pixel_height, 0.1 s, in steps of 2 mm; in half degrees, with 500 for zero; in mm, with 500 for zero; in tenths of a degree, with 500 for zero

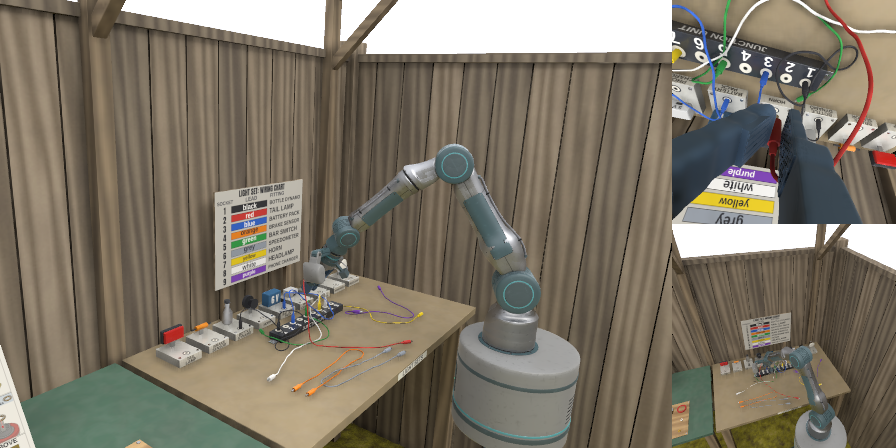R -64 597 1572, -46 85 26, -58 -6 -81, 10. Base. Camera 1619, 1 23 97, 100 -5 0

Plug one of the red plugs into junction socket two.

R295297491496499497496 B500500500
